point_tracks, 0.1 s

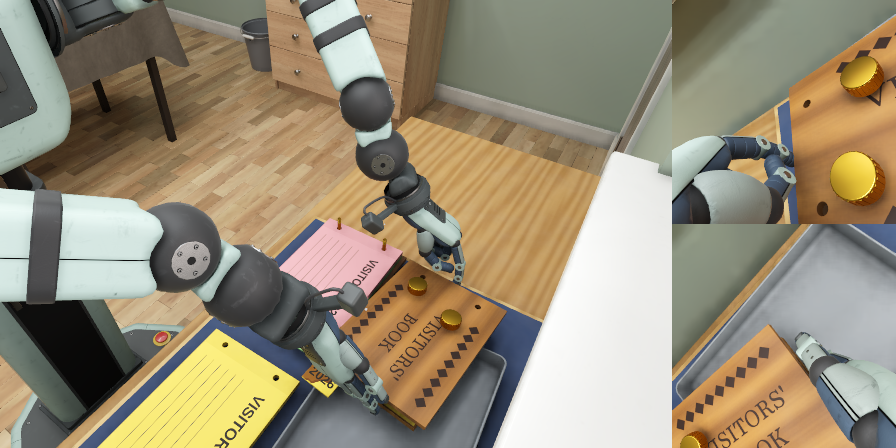R 53 127 530, 72 -13 68, -2 98 20, 21, tips 47 87 62, 22 121 81, 3 120 95, -15 113 90. L 142 67 704, -7 78 63, -98 -16 10, 0, tips 27 -66 79, 30 -81 105, 4 -34 54, -8 -31 49. Base. Camera 595, 1 -73 -68
0: (300.0, 369.8, 0.449)
1: (381.7, 317.0, 0.526)
2: (380.4, 350.1, 0.534)
3: (0.047, 0.087, 0.062)
4: (0.022, 0.121, 0.081)
5: (0.003, 0.120, 0.095)
6: (-0.015, 0.113, 0.090)
10: (445.4, 203.8, 0.629)
11: (421.9, 265.8, 0.705)
12: (435.0, 268.0, 0.703)
13: (0.027, -0.066, 0.079)
14: (0.030, -0.081, 0.105)
15: (0.004, -0.034, 0.054)
16: (-0.008, -0.031, 0.049)
base: (0.000, 0.000, 0.000)

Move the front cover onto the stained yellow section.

0: (280.8, 367.4, 0.433)
1: (367.4, 312.2, 0.510)
2: (366.7, 345.6, 0.519)
4: (0.022, 0.122, 0.080)
5: (0.003, 0.119, 0.096)
6: (-0.014, 0.114, 0.090)
10: (433.0, 197.7, 0.612)
11: (410.3, 262.1, 0.688)
12: (423.8, 264.4, 0.686)
13: (0.027, -0.065, 0.080)
14: (0.030, -0.084, 0.105)
15: (0.004, -0.033, 0.054)
16: (-0.008, -0.031, 0.050)
